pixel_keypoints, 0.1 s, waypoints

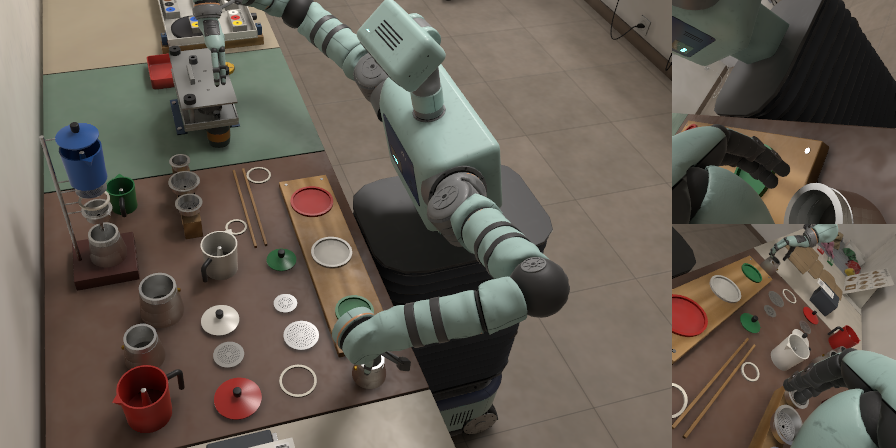R -271 -358 1649, -4 71 70, 20 70 -69, 81, tips 13 -10 103, 18 89 104, 3 90 105. L 67 239 1327, -4 71 71, -23 68 -69, 66, tips 13 0 105, 18 -78 105, 4 -79 105. Base. Camera 1177, 4 -71 -70

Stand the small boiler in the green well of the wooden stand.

R379198500t500500500 L539640512529729510539669512t500500500i500499500m500500500 B500500500
